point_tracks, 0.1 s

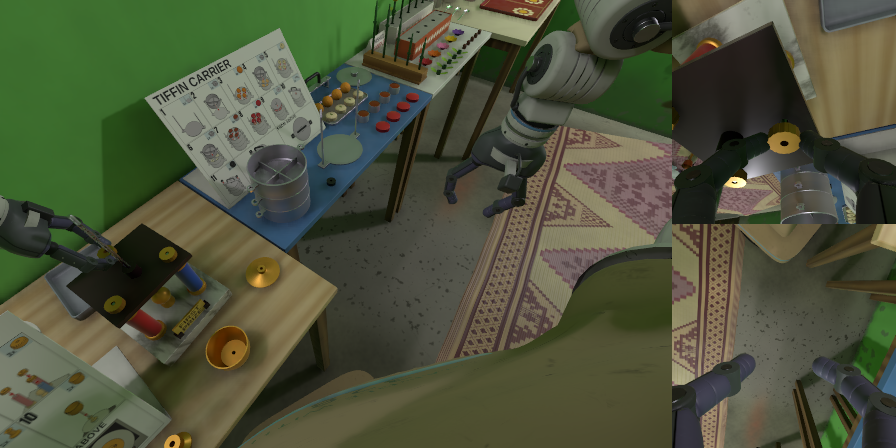R 234 -35 524, -9 57 82, -91 -38 16, 45, tips 0 -31 146, 0 31 147. L -386 45 509, 28 35 89, -62 -64 45, 20, tips 0 19 145, 0 -18 146. Base. Camera 624, 0 -59 -81
0: (509.5, 149.1, 0.426)
1: (489.6, 209.5, 0.519)
2: (452.5, 195.8, 0.530)
3: (0.000, -0.031, 0.146)
4: (0.000, 0.031, 0.147)
10: (17.3, 225.1, 0.402)
11: (101.1, 242.1, 0.518)
12: (107.8, 258.4, 0.500)
13: (0.000, 0.019, 0.145)
14: (0.000, -0.018, 0.146)
base: (0.000, 0.000, 0.000)

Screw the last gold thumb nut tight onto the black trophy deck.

0: (509.4, 149.2, 0.427)
1: (489.6, 209.7, 0.519)
2: (452.4, 195.9, 0.530)
10: (18.2, 225.8, 0.403)
11: (102.8, 245.6, 0.516)
12: (107.0, 255.8, 0.504)
13: (0.000, 0.010, 0.142)
14: (0.000, -0.005, 0.142)
